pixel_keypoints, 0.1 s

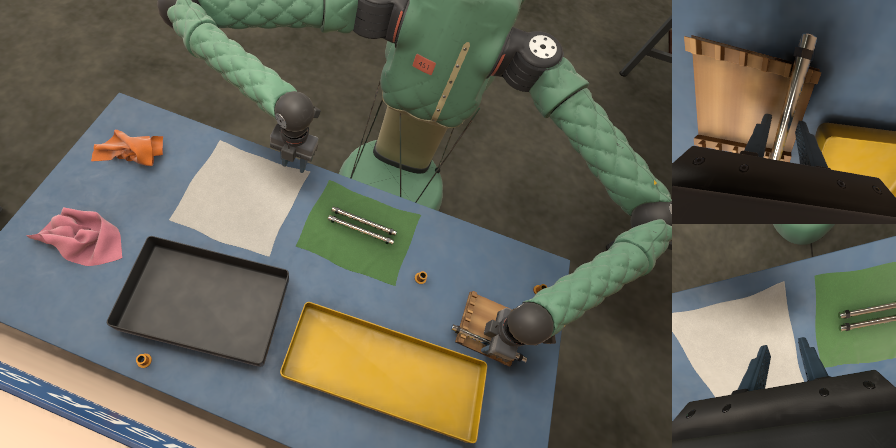R -113 -160 1130, -10 44 89, 94 35 -7, 40. L 391 303 1077, -10 44 89, -39 81 -44, 35. Base. Camera 1089, 9 -44 -89

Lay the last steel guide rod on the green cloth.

R458368500447404500468416500 L672660501650680508652669494 B500500500
